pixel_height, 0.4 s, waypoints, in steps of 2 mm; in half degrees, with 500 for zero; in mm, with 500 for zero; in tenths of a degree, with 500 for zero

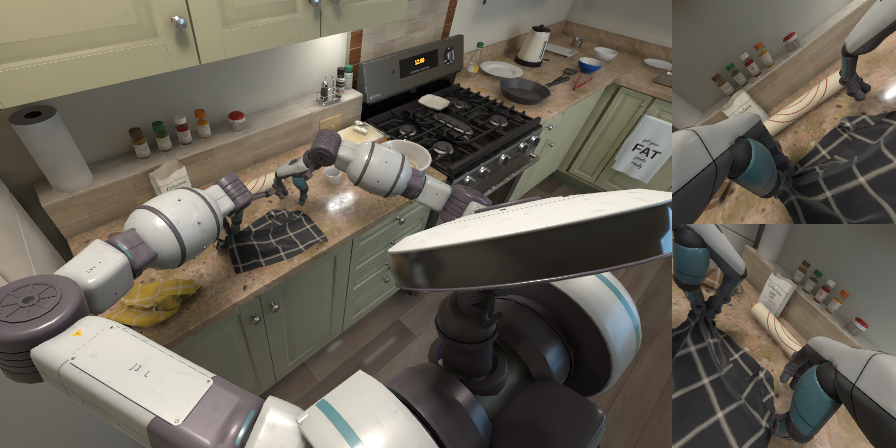R -115 785 910, 1 100 0, -88 1 48, 53, tips 21 21 153, 30 95 155, 6 94 154. L -278 782 756, -1 100 0, 59 0 -81, 0, tips 19 -48 154, 30 -59 154, 5 -60 153. Base. Camera 1796, 3 71 71, 100 -4 0

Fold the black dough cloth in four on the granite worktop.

R283197504500469501499t500500500i500499500m500500500 L233226507t506463482i497522489m502509495 B500500500
